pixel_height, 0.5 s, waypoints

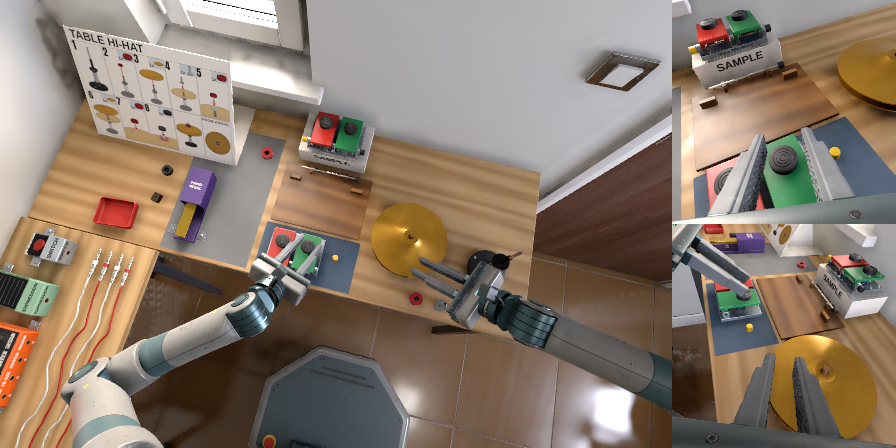R 203 899 156, -63 59 50, 62 0 78, 21. L -60 968 225, 41 59 69, 86 0 -51, 41. Base. Camera 1051, 1 96 28, 100 -1 0

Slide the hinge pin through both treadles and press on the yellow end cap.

R390215142502477505500 L334251104495481502484 B500500500
